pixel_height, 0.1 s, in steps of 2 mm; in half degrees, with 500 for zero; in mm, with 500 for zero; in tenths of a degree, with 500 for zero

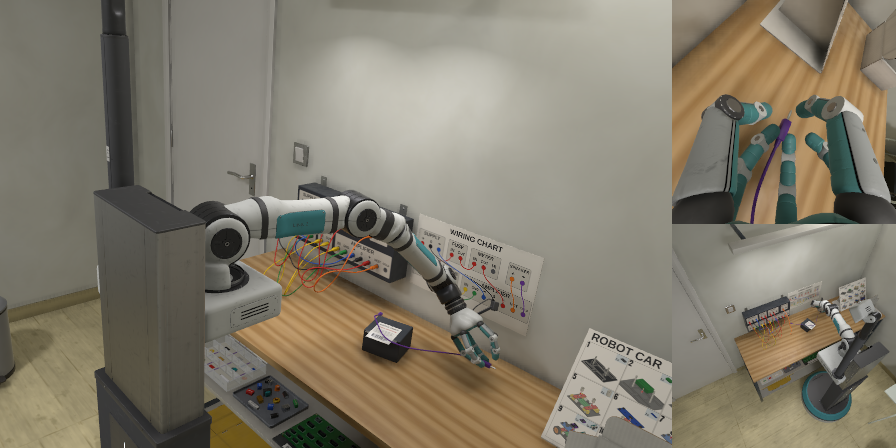R 491 839 1308, 50 69 -53, -84 23 -49, 41, tips 0 -36 146, 35 -12 146, 22 29 147, -2 13 147, -9 -9 148. Base. Camera 1688, 3 34 94, 100 -9 0

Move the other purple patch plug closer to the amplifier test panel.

R484349438500500500485t500500500i500500500m500500500r497490497l504509497 B500500500
